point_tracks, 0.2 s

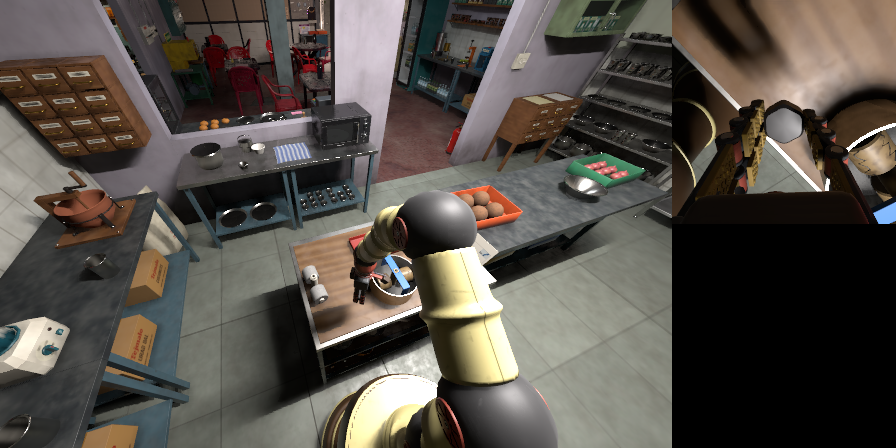R 101 292 928, 1 70 72, 29 -69 66, 41. Base. Camera 1026, 0 -69 -72
0: (361.6, 278.3, 0.842)
1: (357.7, 300.1, 0.908)
2: (361.0, 286.9, 0.948)
base: (0.000, 0.000, 0.000)

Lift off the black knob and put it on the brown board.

0: (359.3, 285.9, 0.878)
1: (354.9, 305.0, 0.948)
2: (359.1, 294.6, 0.981)
